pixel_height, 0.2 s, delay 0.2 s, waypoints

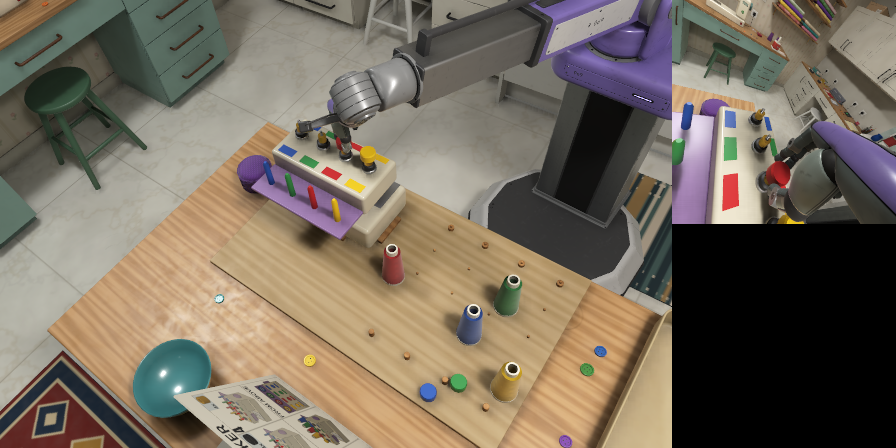R -74 780 758, -1 100 0, -19 0 98, 28, tips 15 26 122, 25 68 124, 6 68 123, -8 28 66, -17 31 57. Base. Camera 1037, -9 81 58, 99 11 0

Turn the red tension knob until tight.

R342139257500480499502t500498500i500502500m500502500l500500501 B500501500
